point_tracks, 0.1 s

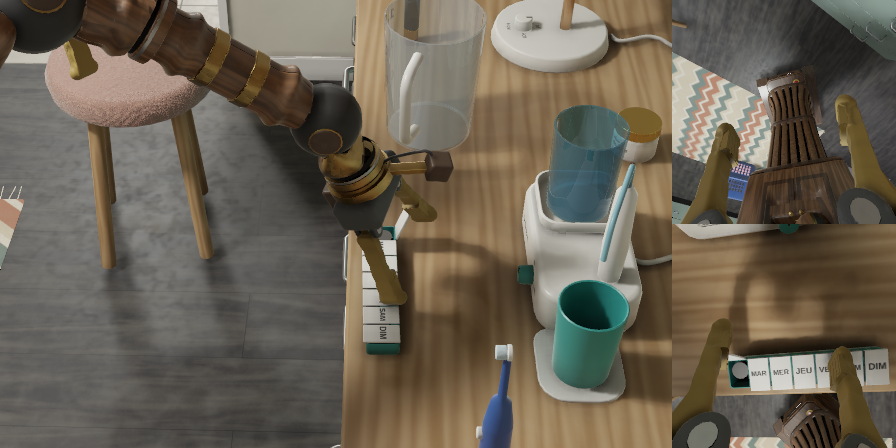R 78 31 1232, 42 64 64, -33 77 -54, 100. L -302 -193 1195, 1 73 68, 68 49 -54, 100. Camera 907, -1 -73 -68
0: (361.7, 179.2, 1.155)
1: (422.1, 210.0, 1.265)
2: (389.6, 295.5, 1.200)
10: (30.5, -59.3, 1.113)
11: (83.7, 65.8, 1.163)
12: (21.9, 20.0, 1.227)

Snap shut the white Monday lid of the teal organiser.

0: (352.7, 187.3, 1.152)
1: (401.5, 207.3, 1.271)
2: (389.5, 297.4, 1.204)
10: (31.7, -59.0, 1.114)
11: (84.8, 66.1, 1.163)
12: (23.0, 20.3, 1.228)
